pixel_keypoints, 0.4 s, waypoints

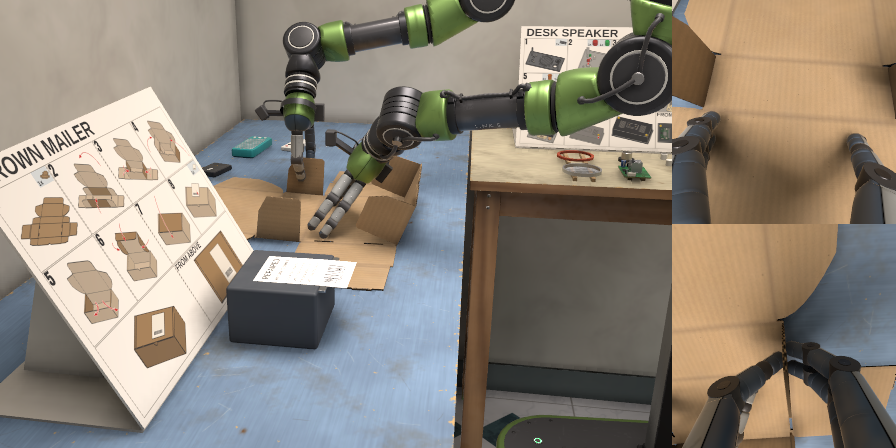R -65 -97 1407, 1 94 35, 14 -35 93, 0, tips 0 -6 144, 12 9 146, -12 9 146. L -14 -20 1284, -57 74 35, 15 -32 94, 126, tips 0 78 144, 12 -74 146, -12 -80 144. Base. Camera 1252, -1 -94 -35

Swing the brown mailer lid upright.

R499323492480415494482410494t500513494i500490496m500489495 L532414504498477501486513504t500499500i500499499m500506503 B500500500
